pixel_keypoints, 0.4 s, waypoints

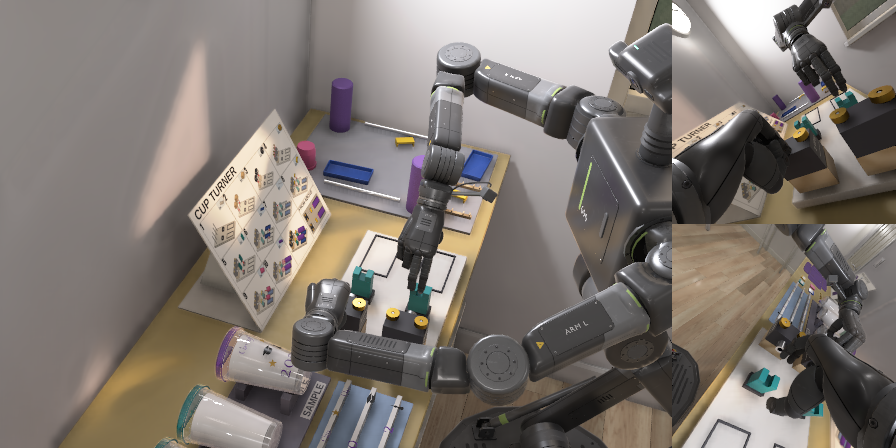R 174 100 1634, -7 78 62, -34 57 -75, 64, tips 15 7 124, 24 87 125, 6 87 126, -10 41 66, -22 39 60. L 8 165 1561, 8 32 95, -16 94 -30, 0, tips 21 -44 80, 17 -51 125, 6 -43 75, -10 -40 67, -22 -39 60. Base. Camera 2029, 6 -77 -63

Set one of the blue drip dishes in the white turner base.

R576474520581527517557558521t500499500i500501500m500501500r500500500l500500500 L498611508502641507504626507t500500500i500498500m500500501r500500501l500500501 B500500500
